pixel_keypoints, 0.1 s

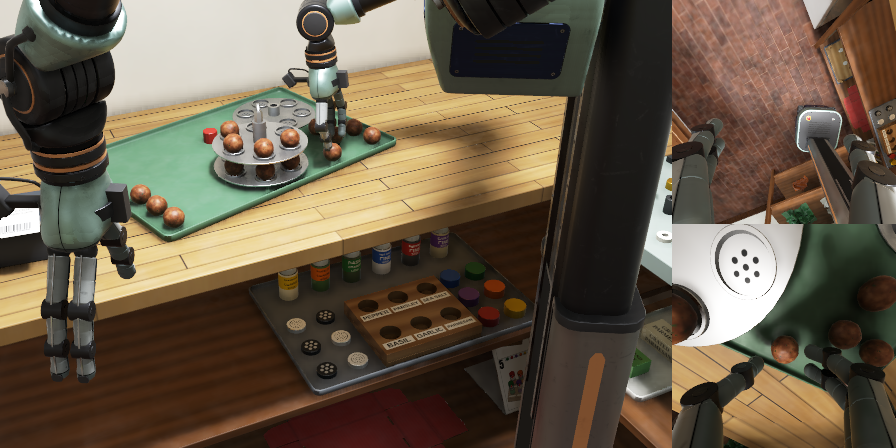R -8 -173 1623, 12 86 49, 27 -51 82, 44, tips 0 -31 146, 12 30 147, -12 30 147. L -217 80 763, 1 85 52, 9 -52 85, 126, tips 0 75 145, 12 -74 147, -12 -74 147. Base. Camera 1620, -1 -85 -52

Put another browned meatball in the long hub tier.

R487295507490389508499370505t500502500i500499500m500499500 L245460500290561500237706500 B500500500
